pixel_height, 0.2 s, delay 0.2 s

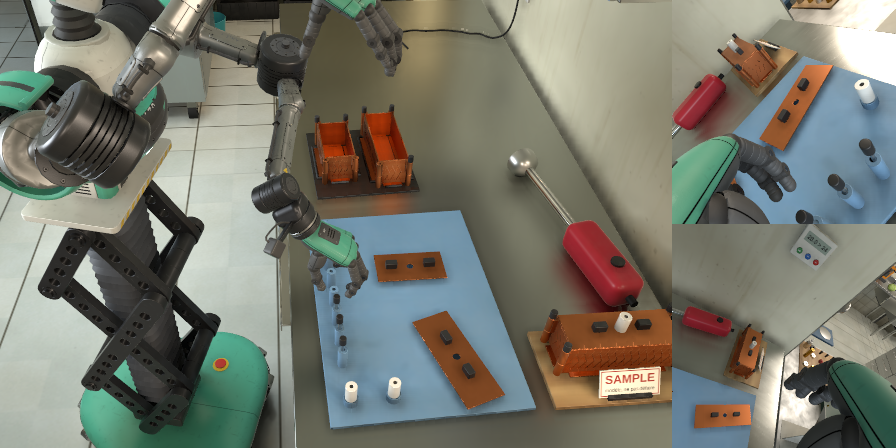R 21 412 777, 0 100 0, 98 0 -18, 96, tips 15 -12 123, 21 106 124, 4 106 125, -13 107 122, -28 104 102. L 10 873 774, 0 100 0, -99 0 15, 36, tips 15 -21 124, 24 -72 125, 6 -72 126, -10 -40 66, -22 -39 60. Base. Camera 990, 1 68 73, 100 -1 0

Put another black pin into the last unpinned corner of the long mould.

R347054578 L335290106500500500490t500495500i500504500m501505500l500500500 B500500500
